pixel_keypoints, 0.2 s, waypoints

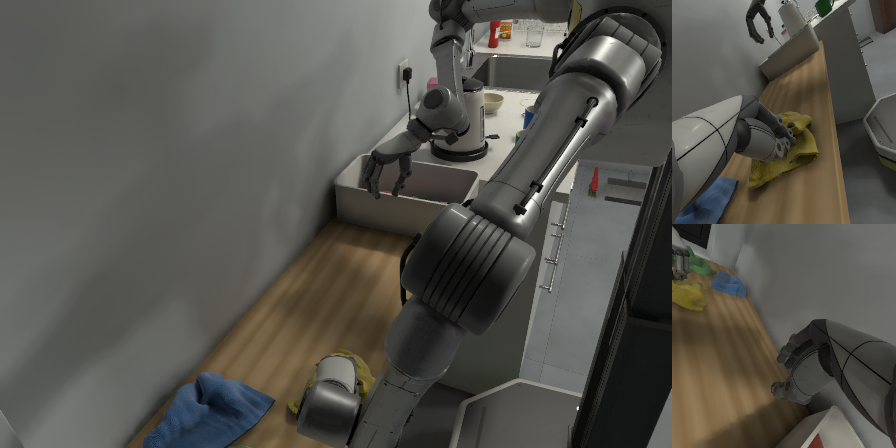R 121 -78 1248, -10 86 50, -96 5 -29, 32, tips 15 27 134, 25 74 135, 6 75 136, -11 75 131. L 19 320 949, 7 67 74, -1 74 -67, 0, tips 20 -59 129, 29 -58 136, 6 -50 132, -11 -51 131. Camera 818, -6 -84 -54

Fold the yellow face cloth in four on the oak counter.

R557380501560450501538451500t501500500i500501500m500501500r500500500 L504703490508758490508742490t501483491i492521491m500503499r500500500
